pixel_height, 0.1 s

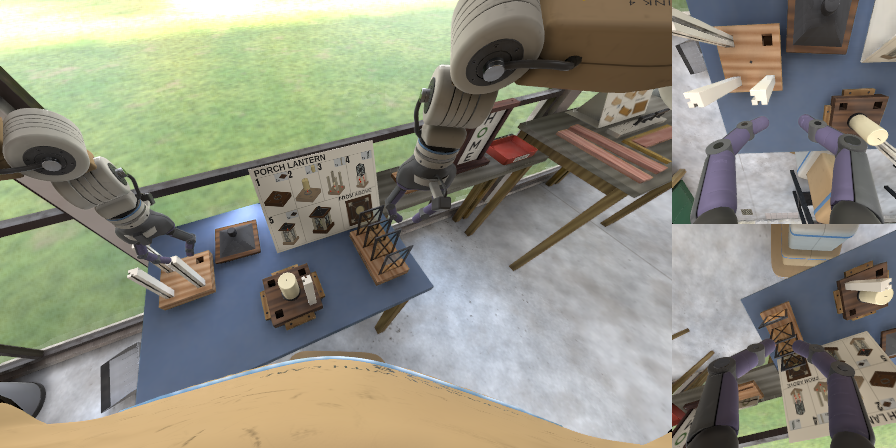R 150 363 289, 0 100 0, -100 0 3, 19, tips 0 -18 146, 0 18 146. L -384 483 265, 1 100 -1, 92 0 38, 34, tips 0 25 146, 0 -25 146. Base. Camera 709, 0 80 60, 100 0 0

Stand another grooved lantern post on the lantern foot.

R407216345500500500501t500500500i500500500 L168256209501500501501t500501500 B500500500
